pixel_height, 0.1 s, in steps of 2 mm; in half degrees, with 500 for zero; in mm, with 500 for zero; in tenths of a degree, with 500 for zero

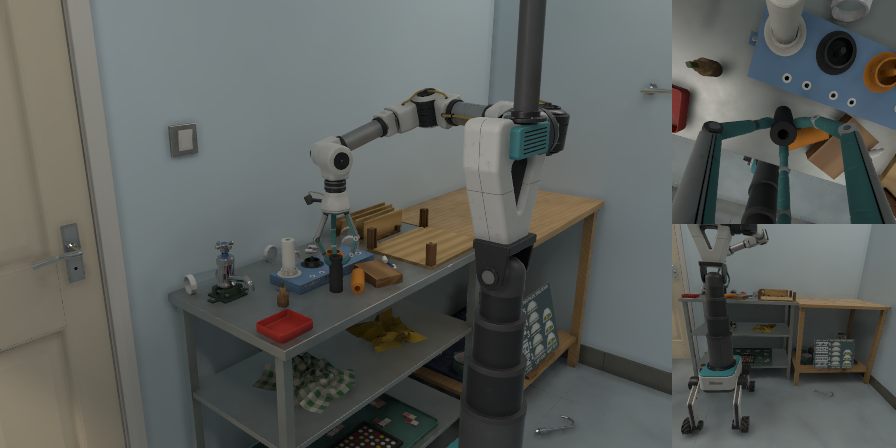R -8 598 1543, 0 100 0, 80 0 60, 33, tips 0 -24 198, 19 11 199, -20 11 198. Base. Camera 1506, 0 30 95, 100 1 0

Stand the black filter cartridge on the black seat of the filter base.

R335254461500498500485t500510497i485491495m515492495
